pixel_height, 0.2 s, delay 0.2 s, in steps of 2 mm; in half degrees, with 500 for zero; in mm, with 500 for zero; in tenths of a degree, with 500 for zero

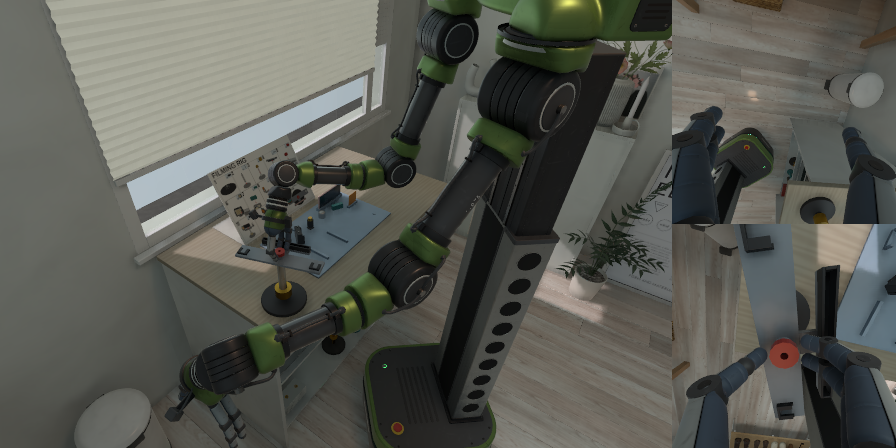R -161 789 905, 0 100 2, 31 -2 95, 36, tips 0 -27 145, 12 26 146, -12 26 146. L -243 783 405, -9 100 -4, -84 -6 54, 126, tips 0 75 145, 12 -74 147, -12 -74 147. Base. Camera 1803, 1 60 80, 100 -1 0

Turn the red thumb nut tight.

R278250507498399500492t500505500i500496500m500496500 L208414510500500500500 B500500500
